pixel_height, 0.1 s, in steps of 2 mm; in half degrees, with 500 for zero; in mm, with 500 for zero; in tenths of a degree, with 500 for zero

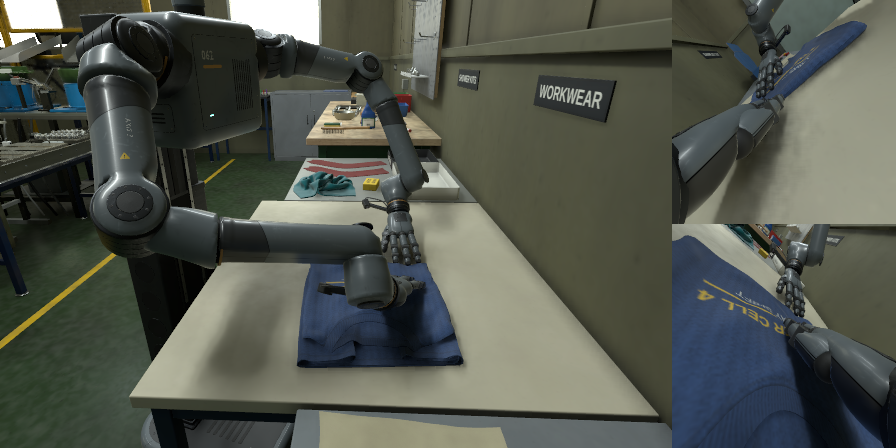R 108 491 661, 14 98 17, 46 -22 86, 29, tips 58 103 74, 33 143 96, 6 154 100, -22 145 97. L 161 502 930, 3 96 -28, -1 28 96, 29, tips 58 -103 74, 33 -143 97, 6 -154 100, -22 -144 97. Base. Camera 1268, 0 39 92, 100 1 0

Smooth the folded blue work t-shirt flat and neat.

R389322387500501500499t500500500i500500501m500499501r500499500 L395261383501500500498t500500500i500500500m500505505r500500500 B500500500
